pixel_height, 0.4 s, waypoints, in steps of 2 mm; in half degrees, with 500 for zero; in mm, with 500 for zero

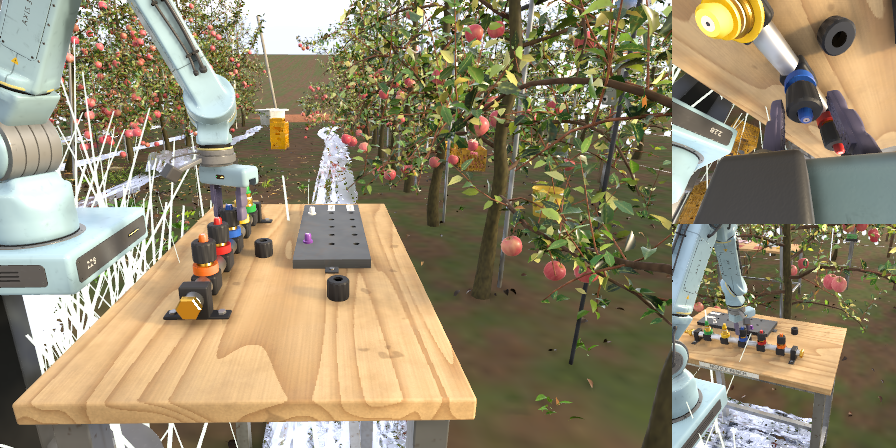R -217 214 768, 1 100 0, 90 -1 -43, 43. Camera 1155, 0 30 95, 100 0 0

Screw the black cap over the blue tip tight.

R218212470500398500500
